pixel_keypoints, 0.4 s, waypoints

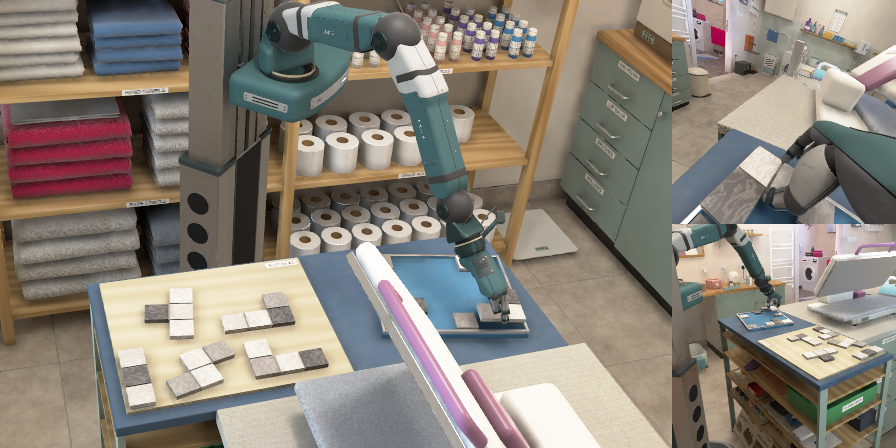R 337 176 1890, 28 73 62, 22 58 -78, 25, tips 15 19 124, 14 74 125, 6 45 62. Base. Camera 2099, 10 -82 -57

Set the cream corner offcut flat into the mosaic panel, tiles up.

R652566500660620496665634502t503529492i505472491m500500500 B500500500
